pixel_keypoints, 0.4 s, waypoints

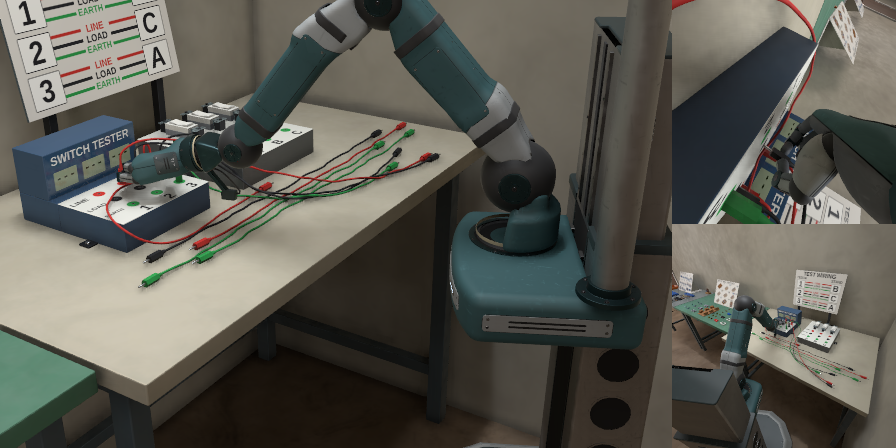R -365 -98 1576, -55 -5 83, -81 25 -52, 1, tips 15 34 106, 19 56 108, 6 46 63. Base. Camera 667, -1 -90 -43

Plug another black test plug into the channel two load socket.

R324407498304407497296410499t505507496i502492495m500500499 B500500500
